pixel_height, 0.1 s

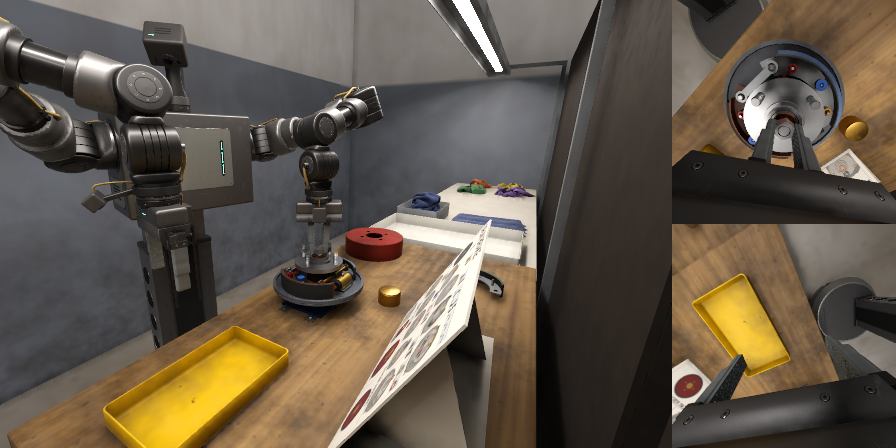R -286 234 507, 0 100 0, -72 0 70, 110. L -39 280 763, 0 100 0, 100 0 8, 23. Base. Camera 425, 0 27 96, 100 -2 0

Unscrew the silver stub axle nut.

R168270190 L318247145500455500477 B500500500
